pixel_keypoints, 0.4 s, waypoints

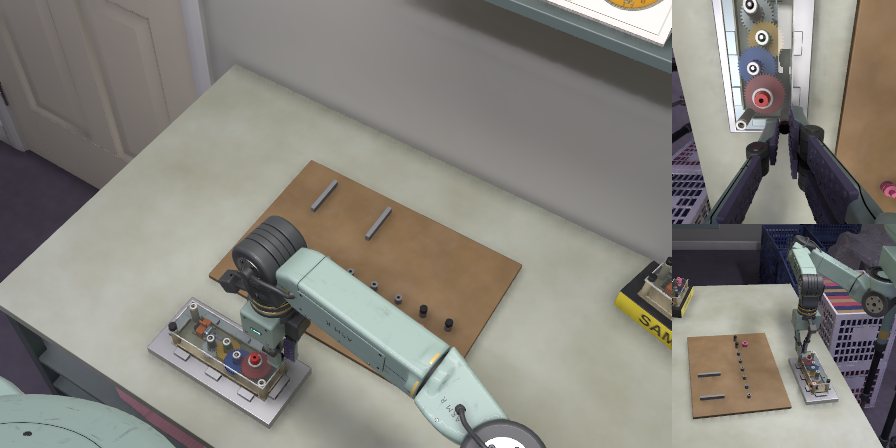R -81 184 1202, -1 61 79, 55 -66 51, 9. Base. Camera 1148, 1 -61 -80

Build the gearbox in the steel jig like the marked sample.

R439623500435707497452672503 B500500500
